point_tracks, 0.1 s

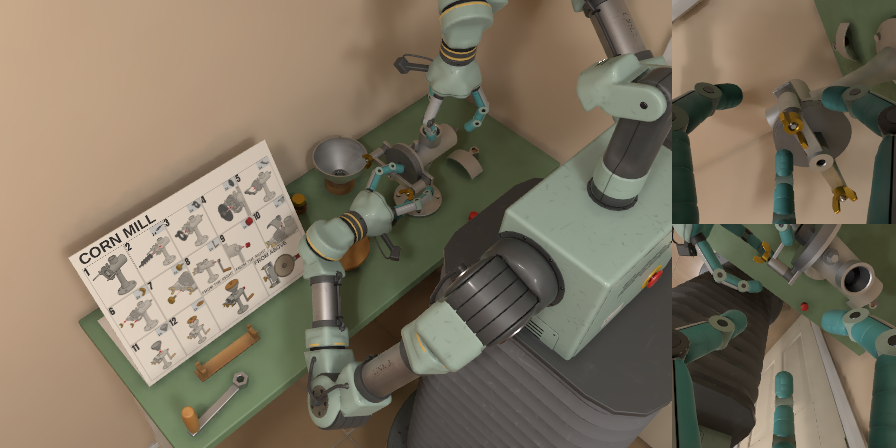R 200 -188 1276, 0 61 79, 65 -60 47, 68, tips 0 -42 146, 37 21 146, -36 21 147. L 150 -70 1401, 74 -47 49, -7 67 74, 72, tips 0 42 146, 39 -22 146, -38 -22 146. Base. Camera 1227, 0 -62 -79
0: (453.7, 68.4, 1.181)
1: (430.4, 133.2, 1.255)
2: (458.5, 107.7, 1.296)
3: (0.000, -0.042, 0.146)
4: (0.037, 0.021, 0.146)
5: (-0.036, 0.021, 0.147)
10: (367.2, 215.5, 1.342)
11: (406.6, 203.7, 1.435)
12: (413.4, 171.3, 1.367)
13: (0.000, 0.042, 0.146)
14: (0.039, -0.022, 0.146)
15: (-0.038, -0.022, 0.146)
base: (0.000, 0.000, 0.000)

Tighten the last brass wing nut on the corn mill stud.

0: (453.5, 68.4, 1.181)
1: (430.3, 133.2, 1.255)
2: (458.4, 107.7, 1.296)
5: (-0.036, 0.021, 0.146)
10: (367.8, 212.4, 1.336)
11: (406.2, 202.9, 1.431)
12: (414.4, 169.6, 1.365)
13: (0.000, 0.043, 0.146)
14: (0.039, -0.022, 0.147)
base: (0.000, 0.000, 0.001)
